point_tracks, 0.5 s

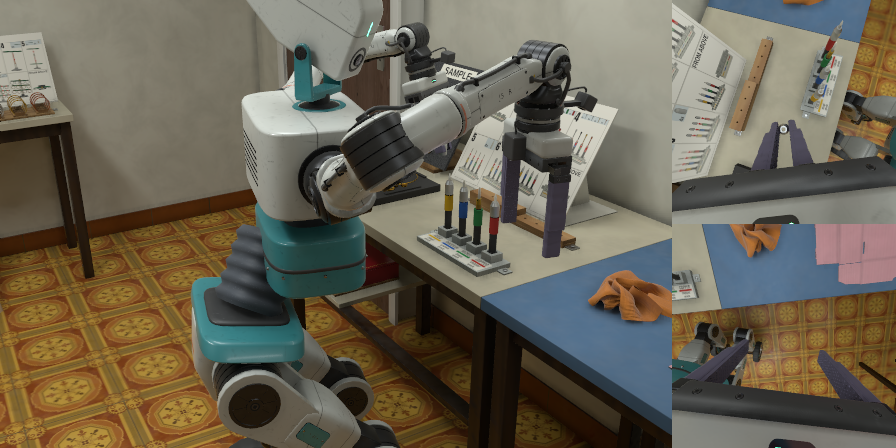R 299 11 1188, 2 92 38, 25 37 -90, 128. L 249 -181 1790, 29 94 18, -59 32 -74, 18. Base. Camera 718, -2 -92 -39
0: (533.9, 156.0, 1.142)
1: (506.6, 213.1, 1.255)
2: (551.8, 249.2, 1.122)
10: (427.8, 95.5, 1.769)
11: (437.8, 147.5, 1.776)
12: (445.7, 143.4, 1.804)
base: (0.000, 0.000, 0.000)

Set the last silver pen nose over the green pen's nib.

0: (533.9, 156.0, 1.142)
1: (506.5, 213.0, 1.255)
2: (551.7, 249.2, 1.122)
10: (447.9, 105.8, 1.663)
11: (458.0, 160.5, 1.673)
12: (463.7, 158.5, 1.685)
